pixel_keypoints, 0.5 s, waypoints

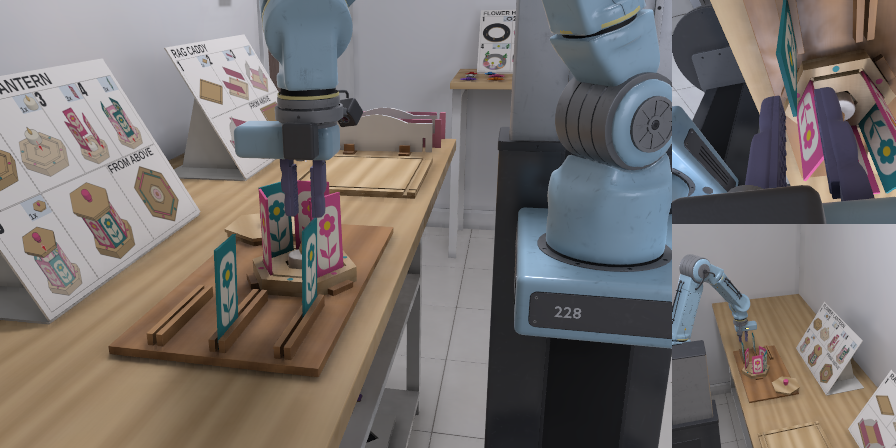R -25 -21 731, 3 95 32, -97 -5 24, 18. Camera 356, -3 -95 -32

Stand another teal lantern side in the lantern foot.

R468367519489531517456529517
